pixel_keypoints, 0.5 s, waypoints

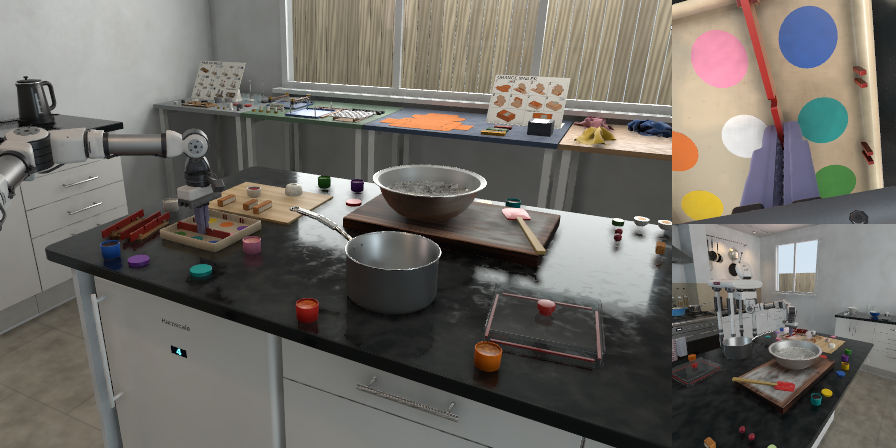R -347 10 1460, 1 93 36, -51 31 -81, 3. Base. Camera 557, 0 -93 -36

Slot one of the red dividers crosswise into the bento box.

R363441501372503505362511497
